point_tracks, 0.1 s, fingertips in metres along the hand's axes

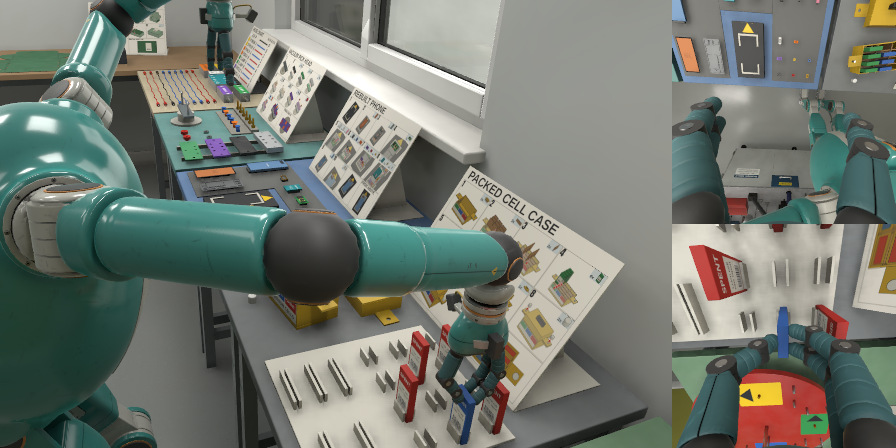R 196 252 842, -4 88 47, 93 -14 35, 8, tips 0 -14 146, 12 12 147, -12 11 147. L -253 -341 1251, -4 89 46, 38 44 -81, 126, tips 0 75 145, 12 -74 147, -12 -74 147. Base. Camera 696, 5 -88 -46
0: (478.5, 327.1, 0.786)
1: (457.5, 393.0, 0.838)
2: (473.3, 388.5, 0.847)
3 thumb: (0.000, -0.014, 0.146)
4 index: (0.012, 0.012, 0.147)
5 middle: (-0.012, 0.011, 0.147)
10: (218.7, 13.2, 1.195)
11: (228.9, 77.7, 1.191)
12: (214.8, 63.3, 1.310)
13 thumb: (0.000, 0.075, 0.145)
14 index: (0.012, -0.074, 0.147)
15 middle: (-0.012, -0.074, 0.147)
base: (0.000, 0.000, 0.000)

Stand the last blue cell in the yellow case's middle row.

0: (479.5, 322.5, 0.783)
1: (460.6, 388.3, 0.835)
2: (471.9, 385.2, 0.842)
3 thumb: (0.000, 0.011, 0.132)
4 index: (0.012, -0.006, 0.138)
5 middle: (-0.012, -0.008, 0.137)
10: (218.6, 13.0, 1.195)
11: (228.8, 77.6, 1.191)
12: (214.7, 63.2, 1.310)
